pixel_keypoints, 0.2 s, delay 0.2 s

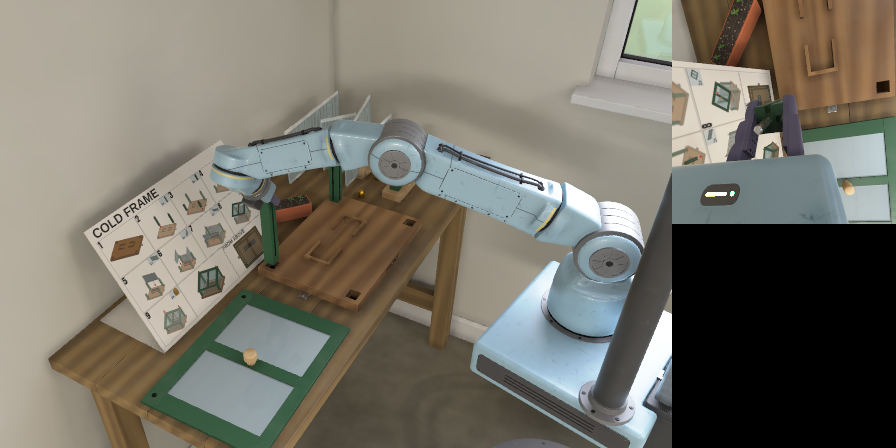R -140 -53 1414, 30 30 90, 87 29 -39, 25. Base. Camera 1018, -1 -80 -60

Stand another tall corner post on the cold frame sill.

R413439502432465498440468505 B500500500
